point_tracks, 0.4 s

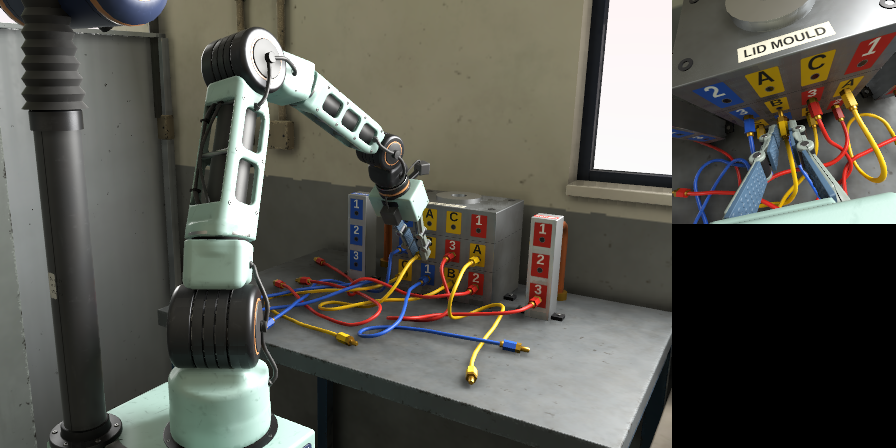R 173 54 1347, 33 68 65, 82 13 -55, 17. Base. Camera 474, 0 -97 -23
0: (402.0, 209.0, 1.269)
1: (409.3, 247.2, 1.357)
2: (424.8, 249.8, 1.337)
base: (0.000, 0.000, 0.000)

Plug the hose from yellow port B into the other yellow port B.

0: (405.2, 207.6, 1.279)
1: (415.7, 246.1, 1.363)
2: (424.1, 247.5, 1.352)
